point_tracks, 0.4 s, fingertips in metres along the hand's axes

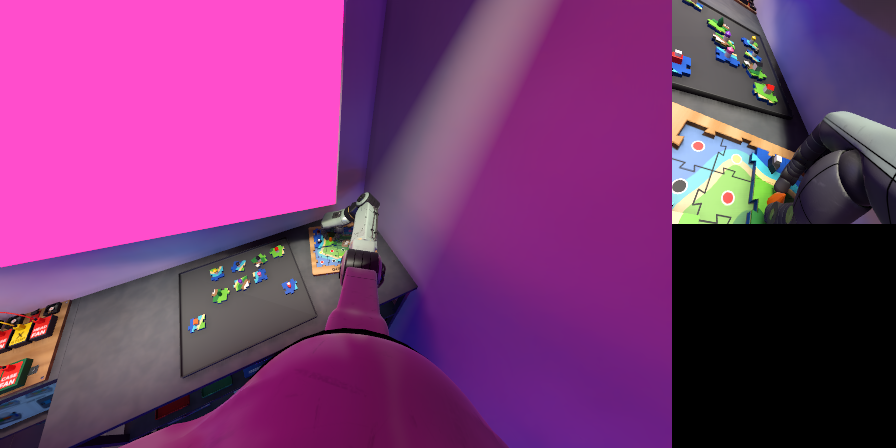R -25 61 1029, -9 63 77, -98 -20 6, 4, tips 21 39 148, 21 71 151, 8 54 76, -14 52 67. Base. Head 9 50. Camera 868, 0 -65 -76
0: (331.5, 219.3, 0.937)
1: (332.2, 237.1, 1.029)
2: (326.8, 236.0, 1.030)
3 thumb: (0.021, 0.039, 0.148)
4 index: (0.021, 0.071, 0.151)
5 middle: (0.008, 0.054, 0.076)
6 ring: (-0.014, 0.052, 0.067)
base: (0.000, 0.000, 0.000)
head: (0.150, 0.868)

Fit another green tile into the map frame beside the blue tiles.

0: (331.4, 218.8, 0.934)
1: (334.2, 237.1, 1.026)
2: (324.8, 235.1, 1.028)
3 thumb: (0.019, 0.024, 0.148)
4 index: (0.020, 0.082, 0.150)
5 middle: (0.008, 0.052, 0.082)
6 ring: (-0.014, 0.049, 0.075)
